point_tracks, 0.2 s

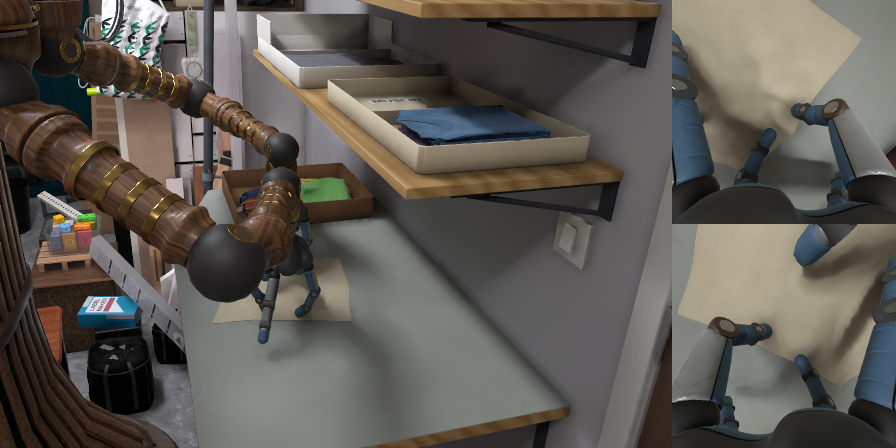R -118 184 1379, -3 91 41, 98 10 -16, 54, tips 0 -37 179, 146 0 157, 0 37 179, -146 0 157. L -139 81 1605, -4 91 41, -98 -11 15, 39, tips 0 28 180, 146 0 158, 0 -31 179, -145 0 159. Camera 1552, 3 -91 -41
0: (281.0, 258.1, 1.330)
1: (265.1, 304.6, 1.385)
2: (297.8, 308.7, 1.373)
3: (0.000, -0.037, 0.179)
4: (0.146, 0.000, 0.157)
5: (0.000, 0.037, 0.179)
6: (-0.146, 0.000, 0.157)
10: (280.7, 211.6, 1.557)
11: (269.5, 253.4, 1.610)
12: (291.8, 256.0, 1.601)
13: (0.000, 0.028, 0.180)
14: (0.146, 0.000, 0.158)
15: (0.000, -0.031, 0.179)
16: (-0.145, 0.000, 0.159)

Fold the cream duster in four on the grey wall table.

0: (281.0, 259.3, 1.332)
1: (265.1, 305.8, 1.386)
2: (297.7, 309.9, 1.375)
4: (0.147, 0.000, 0.157)
10: (281.1, 212.9, 1.558)
11: (274.6, 255.2, 1.609)
12: (288.1, 256.7, 1.604)
13: (0.000, 0.012, 0.175)
14: (0.147, 0.000, 0.157)
15: (0.000, -0.019, 0.175)
16: (-0.147, 0.000, 0.157)
